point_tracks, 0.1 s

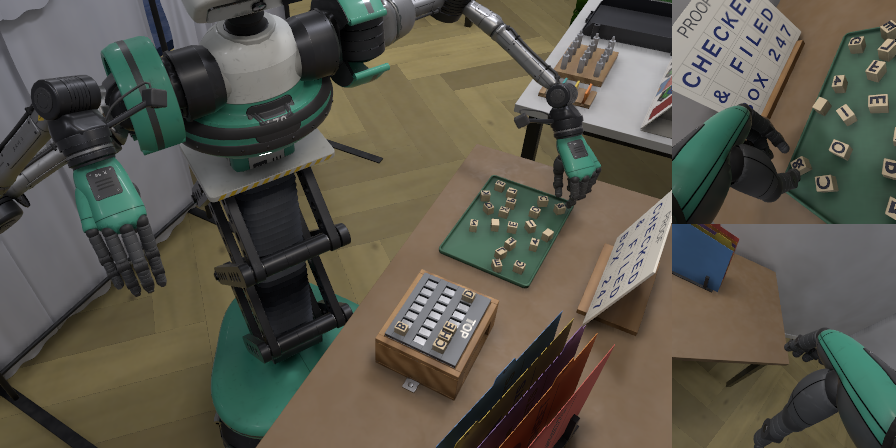R -262 38 822, 5 72 69, 48 59 -65, 96, tips 15 -12 123, 21 106 124, 4 106 125, -13 107 122, -28 104 102. L 500 -58 1320, 5 72 69, -29 -65 70, 12, tips 15 -28 124, 15 -65 125, 7 -43 74, -10 -40 66, -21 -39 59. Base. Camera 954, -5 -71 -70
0: (116.4, 184.1, 0.739)
1: (131.9, 225.8, 0.859)
2: (154.9, 279.0, 0.784)
3: (0.015, -0.012, 0.123)
4: (0.021, 0.106, 0.124)
5: (0.004, 0.106, 0.125)
6: (-0.013, 0.107, 0.122)
7: (-0.028, 0.104, 0.102)
10: (575.3, 152.9, 1.237)
11: (559.2, 192.3, 1.331)
12: (567.2, 201.2, 1.309)
13: (0.015, -0.028, 0.124)
14: (0.015, -0.065, 0.125)
15: (0.007, -0.043, 0.074)
16: (-0.010, -0.040, 0.066)
17: (-0.021, -0.039, 0.059)
base: (0.000, 0.000, 0.000)

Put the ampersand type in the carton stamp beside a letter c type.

0: (116.3, 184.1, 0.738)
1: (131.8, 225.8, 0.859)
2: (154.8, 279.0, 0.784)
10: (574.5, 154.1, 1.241)
11: (558.4, 193.4, 1.335)
12: (566.4, 202.3, 1.313)
13: (0.015, -0.028, 0.125)
14: (0.015, -0.066, 0.126)
